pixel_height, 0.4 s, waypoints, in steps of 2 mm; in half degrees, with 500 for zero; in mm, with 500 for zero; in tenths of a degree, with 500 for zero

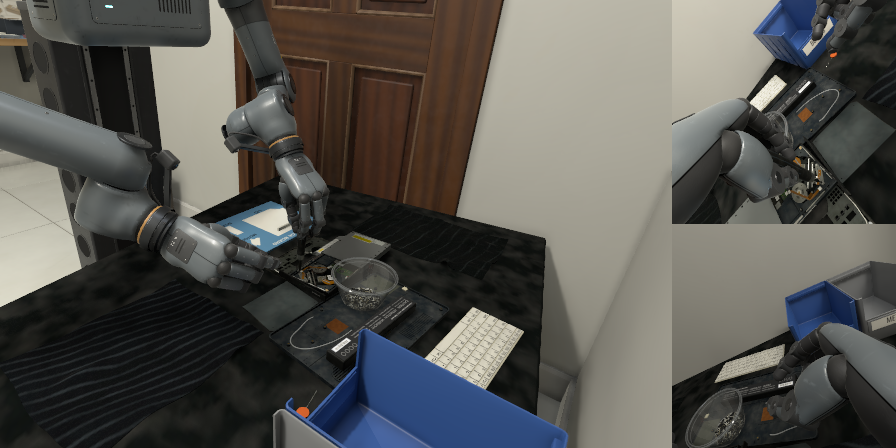R -83 317 511, 72 50 48, 56 -1 -83, 8, tips 17 29 123, 25 64 125, 6 44 75, -13 40 67. L -42 344 676, 5 100 3, -66 1 75, 8, tips 16 -34 123, 24 -57 124, 6 -59 124, -14 -43 56. Base. Camera 960, 3 44 90, 100 -7 0

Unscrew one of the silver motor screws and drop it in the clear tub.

R263261321500500500501t500500500i500500500m500500500r500500500 L300229308501395497492t506464482i498520490m500519490r500500500
